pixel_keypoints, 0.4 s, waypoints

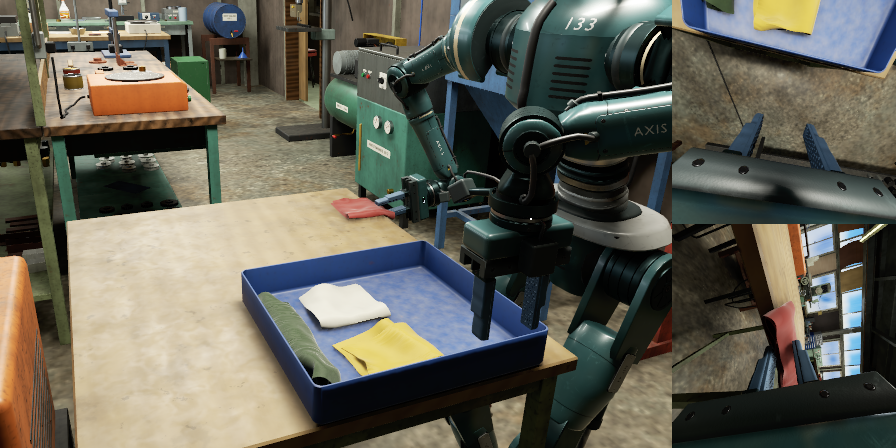R 112 -38 1503, -91 28 -31, -13 -90 -42, 24. L 192 110 688, -2 93 36, 93 -12 36, 57. Base. Camera 518, 2 -93 -37

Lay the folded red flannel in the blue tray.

R586455500545486499543465501 L683496500695635500639652499 B500499501
